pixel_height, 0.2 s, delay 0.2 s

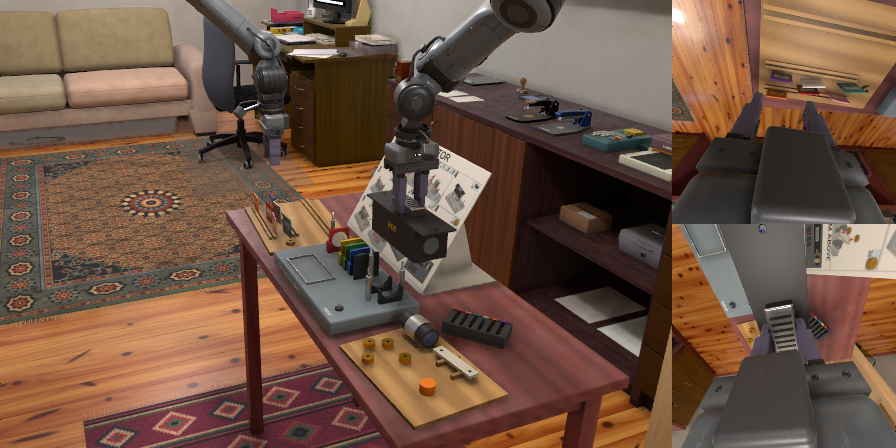R 148 482 1247, 0 100 0, 92 -1 40, 34. L -168 547 1760, 0 100 0, 29 0 -96, 59. Base. Camera 718, 0 39 92, 100 -1 0

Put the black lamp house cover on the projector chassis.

R374187241500500500493 L271156171 B500500500
